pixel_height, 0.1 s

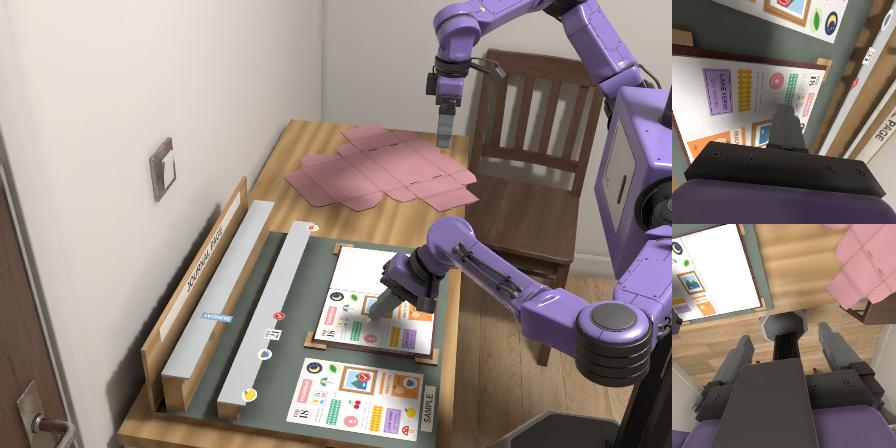R 233 634 1316, 0 100 0, 18 0 98, 94. L 92 855 1010, -56 82 10, -81 -57 15, 0. Base. Camera 919, 1 55 84, 100 -2 0

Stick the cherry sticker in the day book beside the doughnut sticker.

R444129285 L376312061500500500501 B500500500
